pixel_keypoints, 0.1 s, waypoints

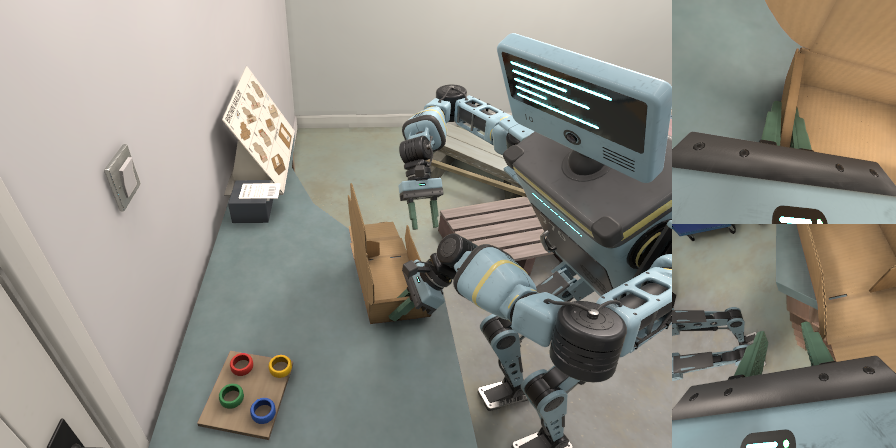R 244 1 1286, 11 99 -10, -99 10 -10, 47. L 134 203 1077, -60 67 43, -14 -62 77, 9. Base. Camera 864, -2 -78 -63

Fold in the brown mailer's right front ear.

R577441494595503494569507495 L592586506555628502557639507 B500500500
